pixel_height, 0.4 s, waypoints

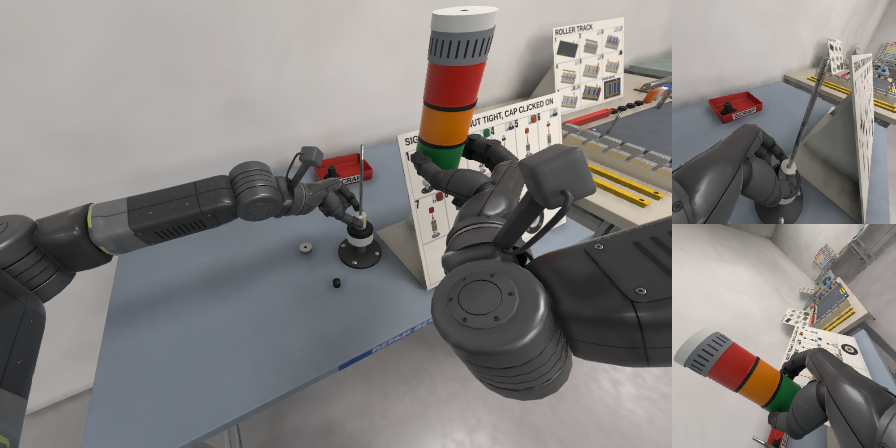R 125 166 307, -38 0 92, 92 0 38, 48, tips 13 16 124, 24 79 125, 7 80 126, -10 43 56, -22 41 51. L 30 359 413, 70 70 -12, -16 -1 -99, 8, tips 15 -31 124, 15 -63 125, 7 -45 63, -10 -42 56, -22 -42 51. Base. Head 13 31. Camera 464, -3 67 74, 100 5 0

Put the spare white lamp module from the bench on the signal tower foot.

R438151299500501500485t507545484i498476494m498477493r500500500l500500500 L358216106501500500499t500501500i500500500r500500500l500500500 B500500500
